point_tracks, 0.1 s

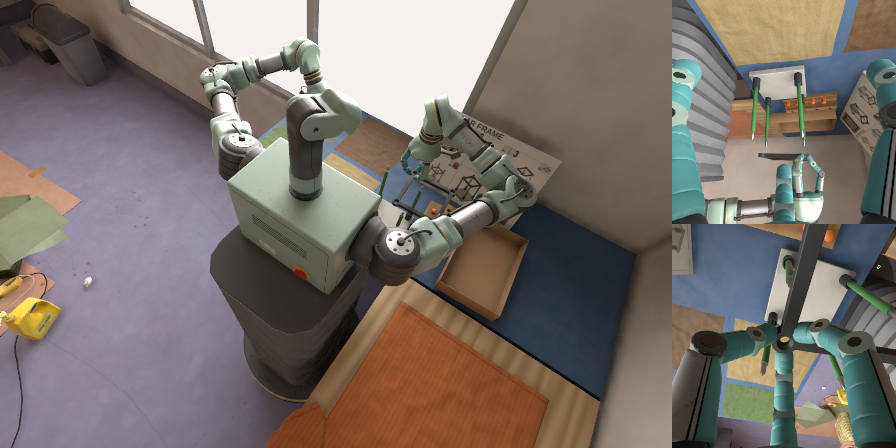R 252 -164 1094, -7 53 85, -75 53 -39, 16, tips 0 -15 145, 15 8 145, -14 8 145. L -20 -339 1184, 32 79 52, 31 -61 73, 142, tips 0 82 147, 71 -41 147, -71 -41 147. Base. Camera 1875, 7 -53 -85
0: (425.2, 144.2, 0.992)
1: (418.1, 168.8, 1.101)
2: (410.5, 174.2, 1.087)
3: (0.000, -0.015, 0.145)
4: (0.015, 0.008, 0.145)
5: (-0.014, 0.008, 0.145)
10: (317.1, 90.0, 1.122)
11: (336.4, 115.5, 1.244)
12: (321.4, 134.5, 1.125)
13: (0.000, 0.082, 0.147)
14: (0.071, -0.041, 0.147)
15: (-0.071, -0.041, 0.147)
base: (0.000, 0.000, 0.000)

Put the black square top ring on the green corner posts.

0: (413.6, 138.6, 1.004)
1: (407.5, 163.5, 1.113)
2: (400.0, 168.6, 1.099)
3: (0.000, 0.008, 0.130)
4: (-0.017, -0.010, 0.120)
5: (0.016, -0.010, 0.121)
10: (317.1, 90.0, 1.121)
11: (336.4, 115.5, 1.244)
12: (321.4, 134.5, 1.125)
